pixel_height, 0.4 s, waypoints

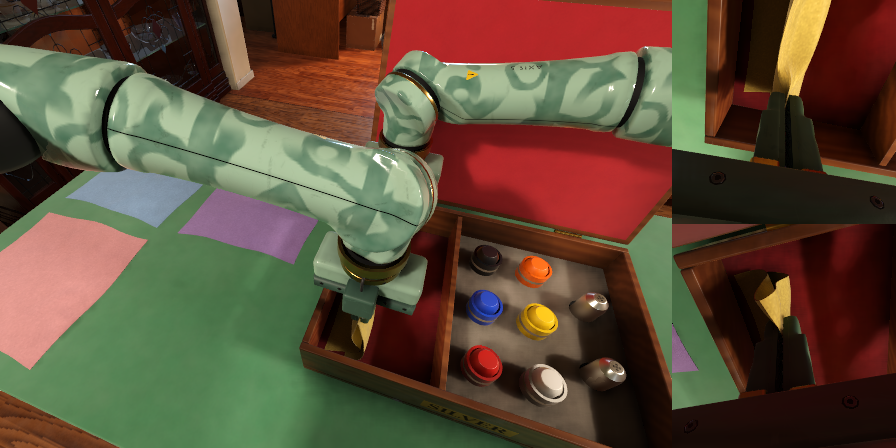R 91 389 362, -1 100 1, 95 1 -32, 2. L 34 387 188, -2 100 1, 95 2 -32, 2. Base. Head -6 49. Camera 487, 0 75 66, 100 0 0

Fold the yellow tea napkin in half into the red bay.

R404229070500501499498 L380326072500501499498 B500500500
